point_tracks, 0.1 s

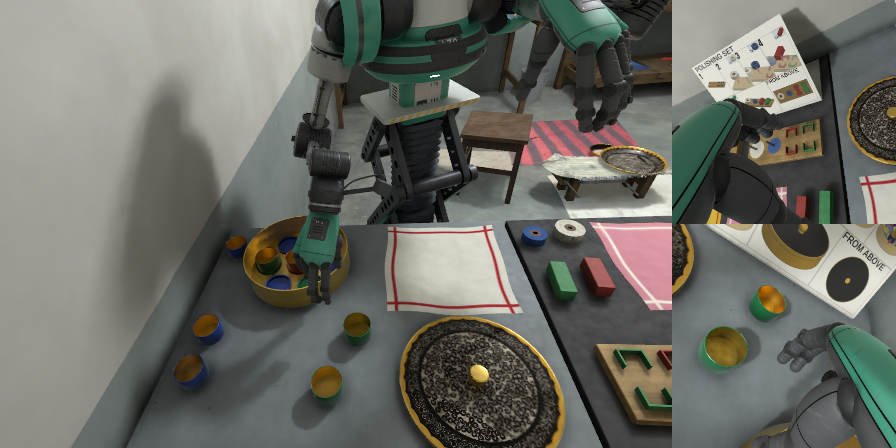R -10 109 644, 11 75 65, -32 65 -69, 72, tips 15 3 125, 24 90 126, 6 90 125, -10 40 66, -22 39 60. L 294 -159 449, 12 76 64, -29 -59 75, 96, tips 15 12 123, 21 -106 124, 4 -106 125, -13 -107 122, -28 -104 102. Base. Camera 586, -12 -76 -64
0: (321.3, 233.9, 0.566)
1: (337.2, 261.7, 0.676)
2: (321.5, 298.0, 0.612)
3: (0.015, 0.003, 0.125)
4: (0.024, 0.090, 0.126)
5: (0.006, 0.090, 0.125)
6: (-0.010, 0.040, 0.066)
7: (-0.022, 0.039, 0.060)
10: (584.8, -0.2, 0.372)
11: (522.0, 92.6, 0.493)
12: (589.7, 120.7, 0.405)
13: (0.015, 0.012, 0.123)
14: (0.021, -0.106, 0.124)
15: (0.004, -0.106, 0.125)
16: (-0.013, -0.107, 0.122)
17: (-0.028, -0.104, 0.102)
base: (0.000, 0.000, 0.000)

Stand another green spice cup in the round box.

0: (340.6, 252.8, 0.535)
1: (355.3, 279.5, 0.643)
2: (337.6, 318.8, 0.581)
4: (0.023, 0.090, 0.126)
7: (-0.021, 0.039, 0.060)
10: (585.3, 0.2, 0.372)
11: (522.3, 92.9, 0.493)
12: (590.0, 121.1, 0.405)
